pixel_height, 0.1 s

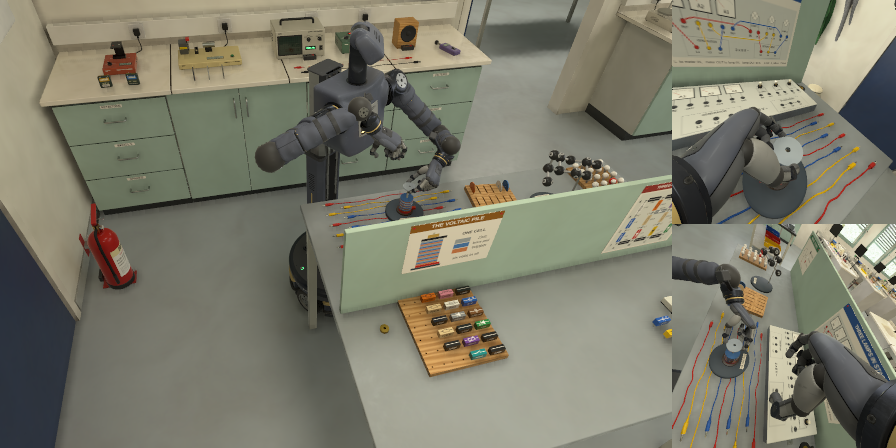R 203 889 1238, 1 99 11, 99 0 -13, 40, tips 15 9 116, 15 85 117, 7 43 74, -10 40 66, -22 39 60. L 327 1097 1342, -75 66 -3, -4 0 100, 29, tips 15 -16 124, 15 -76 125, 6 -45 65, -10 -42 58, -22 -41 53. Base. Camera 1238, 2 70 71, 100 -3 0

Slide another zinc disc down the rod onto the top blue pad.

R387156349500500500501t500500500i500501501m500500500r500500500l500500500 L410185140499500507485t501493499i501508499m500500500r499500501l501500500 B500500500
